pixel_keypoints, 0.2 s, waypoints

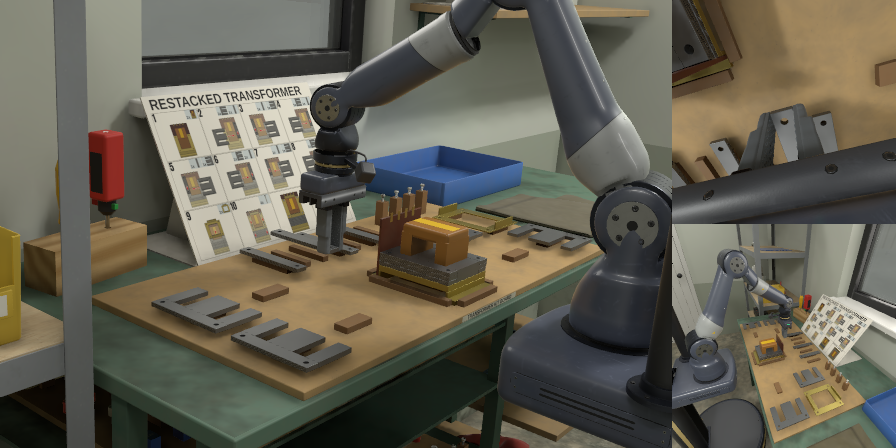R -9 32 1424, -5 96 27, -64 18 -75, 21. Base. Camera 1375, 6 -96 -28

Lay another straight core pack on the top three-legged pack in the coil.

R520418474519528469512531480 B500500500
